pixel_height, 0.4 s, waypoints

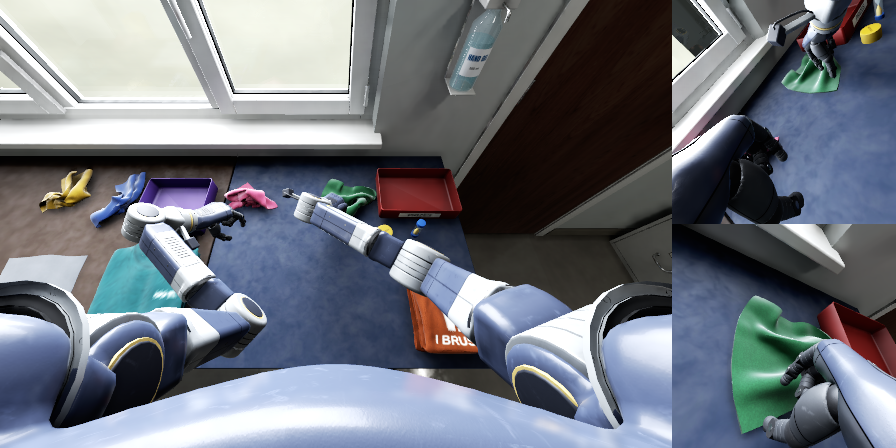R -20 727 448, 0 100 0, 53 0 85, 24, tips 15 19 125, 15 74 125, 6 43 75, -10 40 66, -22 39 60. L -305 645 344, 15 99 2, -62 11 -78, 24, tips 15 -20 124, 15 -74 125, 6 -43 75, -10 -40 66, -22 -39 60. Base. Head 0 60. Camera 777, 0 87 49, 100 0 0

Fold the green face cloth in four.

R328214042499502500501t500500500i501500500m500500500r500500500l501500500 L233229132499502501501t500500500i500500500m500500500r500500500l500501500 B500500500
